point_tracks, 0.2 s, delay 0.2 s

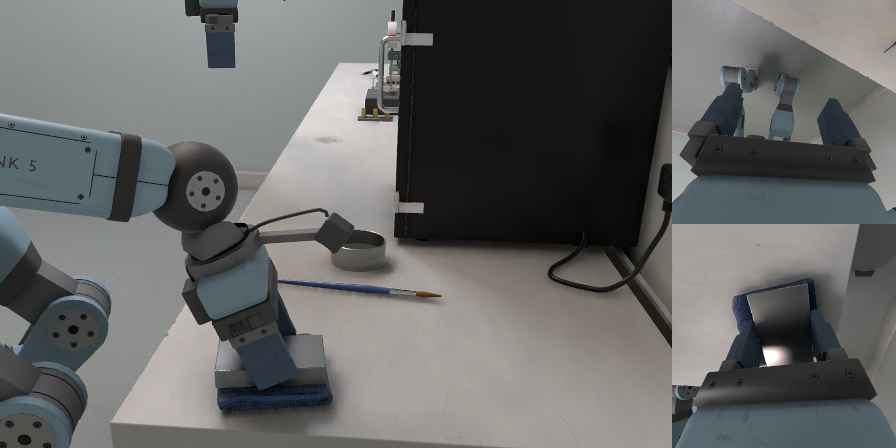R -58 117 651, 37 86 36, 8 35 -93, 60. L -172 -253 1044, -1 94 35, 16 35 -92, 94. Camera 377, 1 -94 -35
0: (217.8, 239.3, 0.608)
1: (273.1, 327.5, 0.688)
2: (272.7, 372.2, 0.614)
10: (216.1, -31.2, 1.002)
11: (220.5, 59.0, 0.991)
12: (219.9, 49.6, 1.097)

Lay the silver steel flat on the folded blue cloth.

0: (217.6, 239.3, 0.608)
1: (273.1, 322.6, 0.698)
2: (272.5, 378.5, 0.604)
10: (215.8, -31.6, 1.002)
11: (220.2, 58.7, 0.991)
12: (219.7, 49.3, 1.097)
